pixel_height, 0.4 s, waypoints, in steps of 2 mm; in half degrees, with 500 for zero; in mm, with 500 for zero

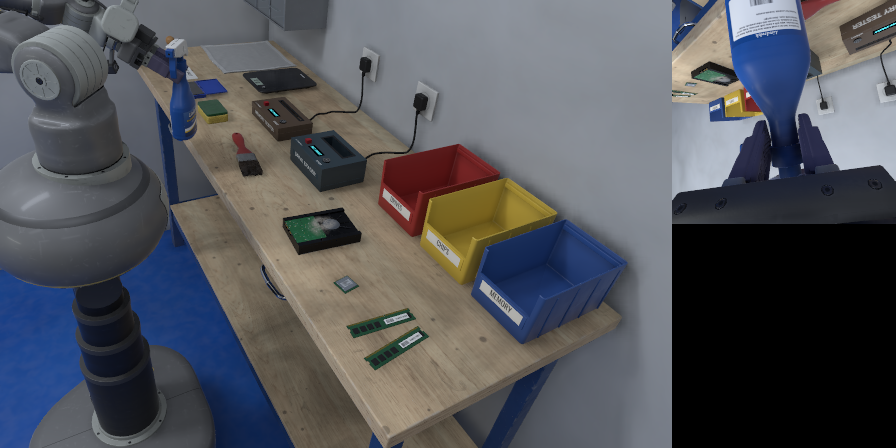R -311 460 1123, 86 50 1, -1 0 100, 32. Camera 1611, 6 60 79, 100 -10 0

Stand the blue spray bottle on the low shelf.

R166114526500502500468
